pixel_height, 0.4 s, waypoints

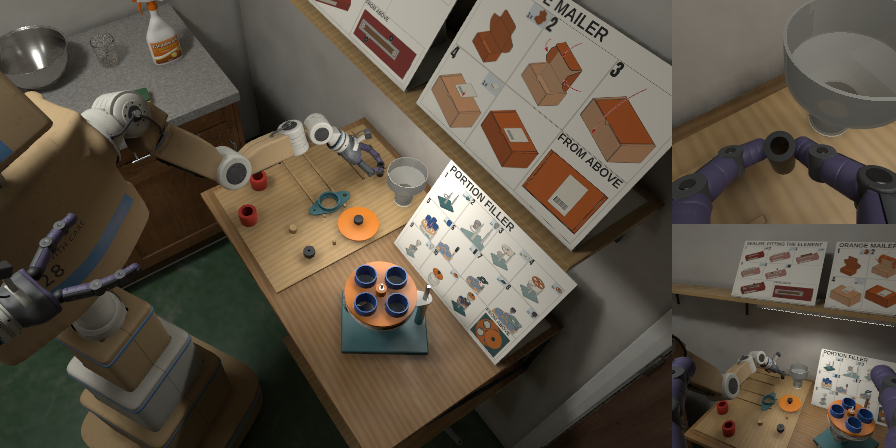R -354 685 438, 61 7 79, 79 -1 -61, 126, tips 0 -74 146, 0 74 147. L 127 1197 1037, 74 67 3, 4 0 -100, 15, tips 0 13 145, 0 -18 146. Base. Camera 1289, 0 82 57, 100 0 0

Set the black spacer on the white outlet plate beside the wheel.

R098245603 L361183160500508502485t500477488i500536479 B500500500
